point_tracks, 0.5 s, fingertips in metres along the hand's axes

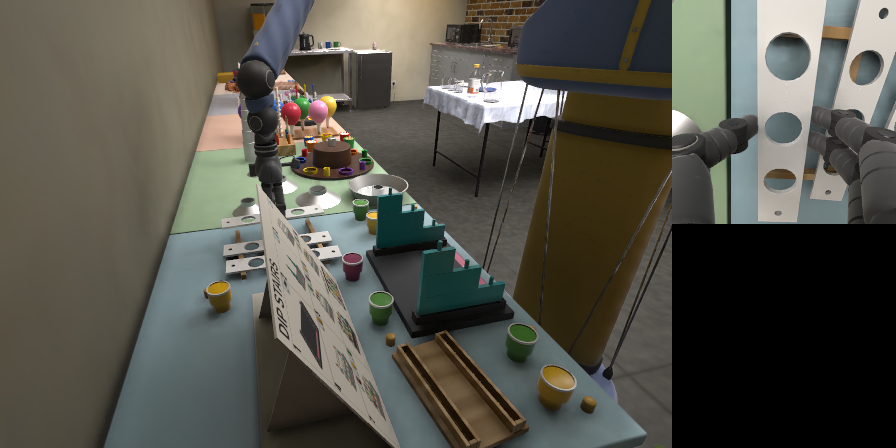R -176 -27 1077, 3 89 46, 29 43 -85, 49, tips 0 -37 176, 15 35 178, -15 35 178. Base. Camera 543, -3 -88 -47
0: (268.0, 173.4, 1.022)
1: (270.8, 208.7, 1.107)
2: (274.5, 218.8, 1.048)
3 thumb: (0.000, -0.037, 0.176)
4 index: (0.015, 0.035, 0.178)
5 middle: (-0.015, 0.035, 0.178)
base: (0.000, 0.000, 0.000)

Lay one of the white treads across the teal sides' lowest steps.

0: (271.7, 130.5, 0.955)
1: (274.4, 172.4, 1.034)
2: (279.3, 179.0, 0.988)
3 thumb: (0.000, -0.026, 0.174)
4 index: (0.015, 0.026, 0.176)
5 middle: (-0.015, 0.028, 0.176)
